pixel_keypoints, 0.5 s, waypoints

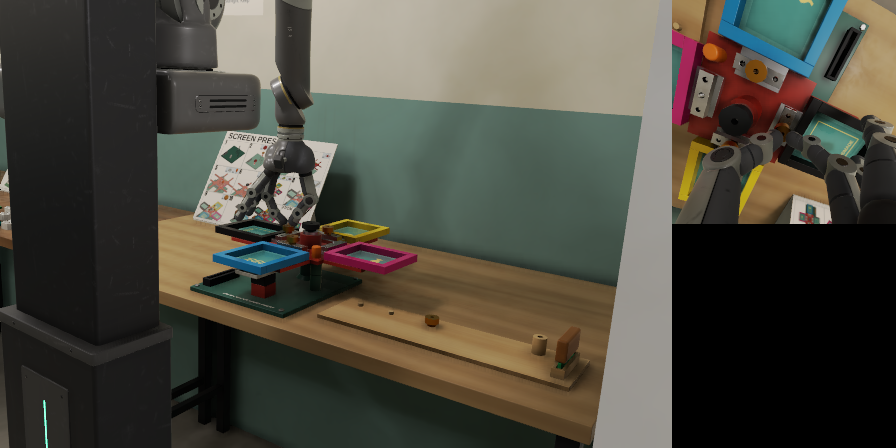R -109 -16 1509, -5 97 23, -97 -10 22, 3, tips 0 -14 175, 30 106 171, 0 12 177, -30 105 171. Base. Camera 1267, 5 -97 -22

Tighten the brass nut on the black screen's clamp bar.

R454411502452490498452487505t500509496i500492504m500486493r500492504 B500500500
